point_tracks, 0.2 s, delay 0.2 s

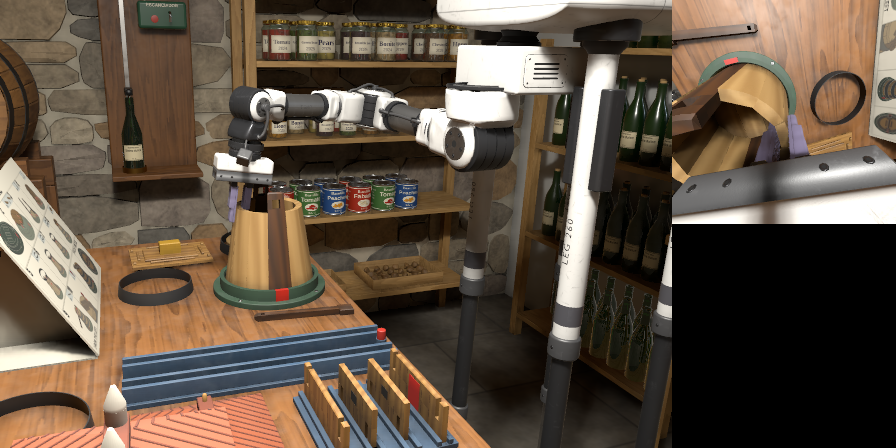R -199 -16 1228, -15 96 23, -93 -6 -37, 12. Base. Camera 502, 2 -96 -29
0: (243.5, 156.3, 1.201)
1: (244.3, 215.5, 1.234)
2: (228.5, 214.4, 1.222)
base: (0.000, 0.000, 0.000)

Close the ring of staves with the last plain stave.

0: (243.5, 156.3, 1.201)
1: (247.2, 215.7, 1.237)
2: (225.5, 214.3, 1.220)
